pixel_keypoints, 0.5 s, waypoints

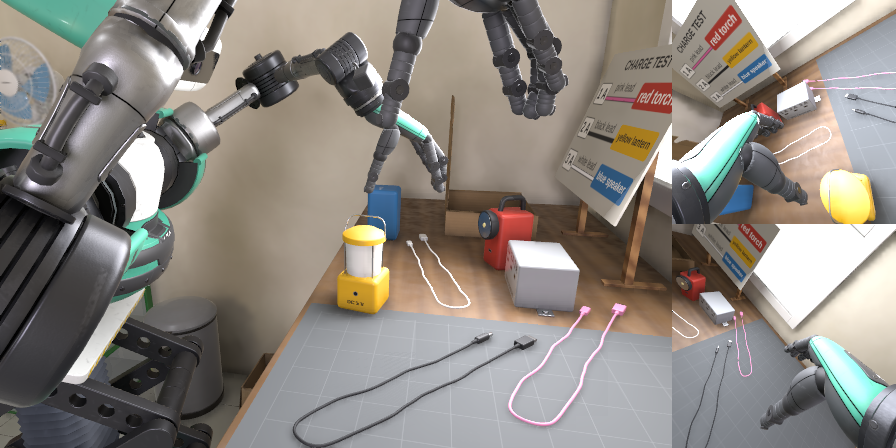R 100 -96 372, 6 93 35, 98 -11 14, 96, tips 15 -12 123, 21 106 124, 4 106 125, -13 107 122, -28 104 102. L 113 -63 747, 0 95 31, -99 3 -11, 96, tips 15 12 123, 21 -105 124, 4 -106 125, -12 -107 122, -28 -104 102. Base. Camera 351, -1 -96 -29

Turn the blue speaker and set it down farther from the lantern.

R623106523551326518681310518t500500500 L570329511533441509600439509t500500500i500500500m500500500r500500500l500499499 B492610595
